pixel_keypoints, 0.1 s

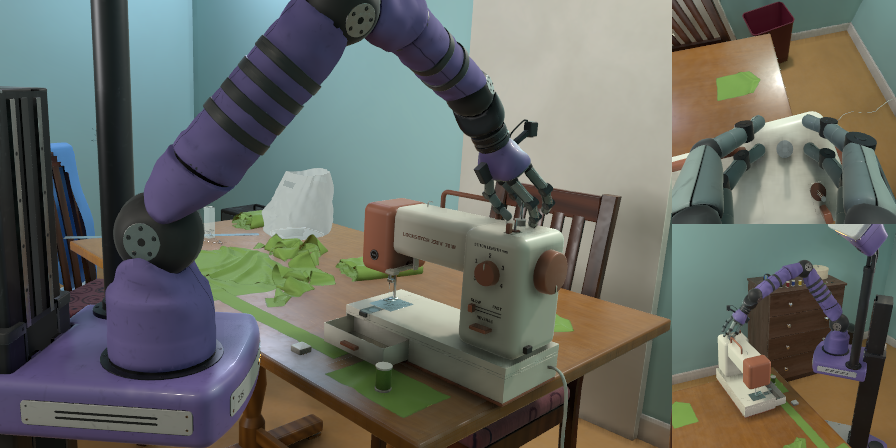R 337 -23 1151, 49 75 45, 47 21 -86, 41, tips 19 -28 147, 18 28 146, -18 31 146, -18 -31 146. Camera 534, 3 -98 -22

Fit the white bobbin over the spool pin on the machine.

R657388493672465491695473495t500500500i500499500m500501500r500499500
